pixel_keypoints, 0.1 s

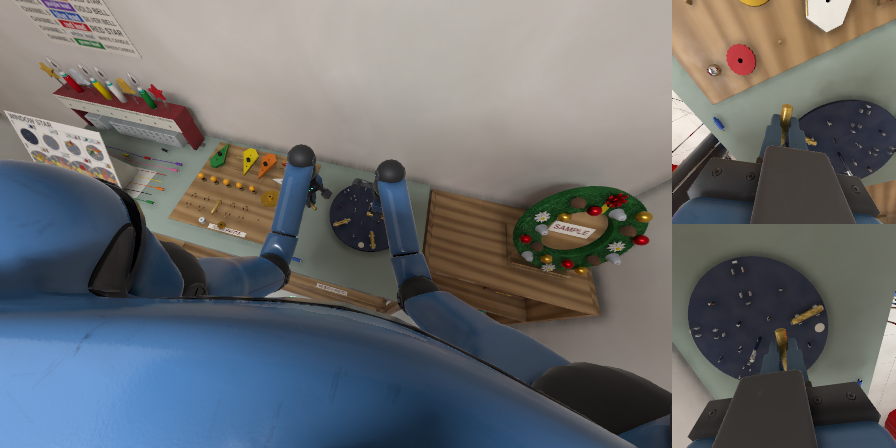R 144 -33 826, 0 45 89, -26 86 -44, 12. L -94 -81 850, 0 45 89, 77 -56 29, 12. Base. Camera 851, 0 -45 -89

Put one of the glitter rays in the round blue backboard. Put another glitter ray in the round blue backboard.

R546456500540481497539488504 L469435500476463498471468502 B501491500
